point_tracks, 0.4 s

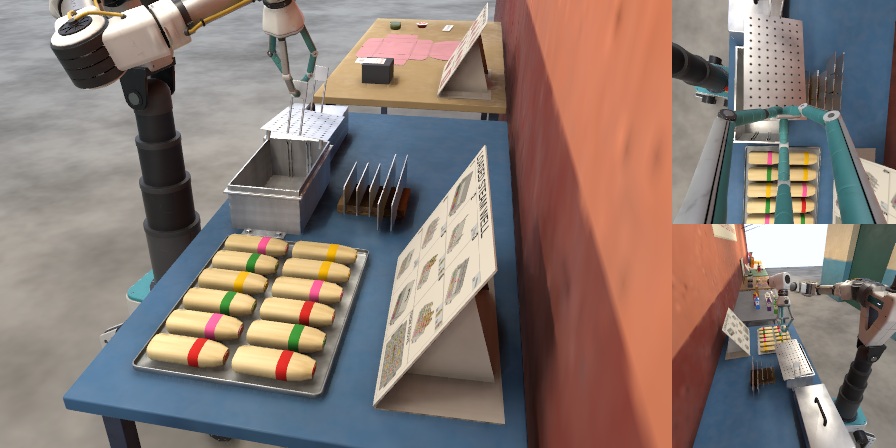R -81 -293 1314, 14 65 75, 78 39 -48, 4, tips 0 -8 198, 4 0 198, -11 7 199. Base. Camera 689, -1 -87 -49
0: (286.2, 38.2, 1.224)
1: (293.1, 85.4, 1.319)
2: (301.3, 88.5, 1.308)
3: (0.000, -0.008, 0.198)
4: (0.004, 0.000, 0.198)
5: (-0.011, 0.007, 0.199)
base: (0.000, 0.000, 0.000)

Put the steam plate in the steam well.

0: (256.5, 48.7, 1.180)
1: (262.1, 96.5, 1.278)
2: (275.0, 102.6, 1.258)
3: (-0.001, 0.007, 0.192)
4: (-0.020, -0.011, 0.187)
5: (0.014, -0.010, 0.187)
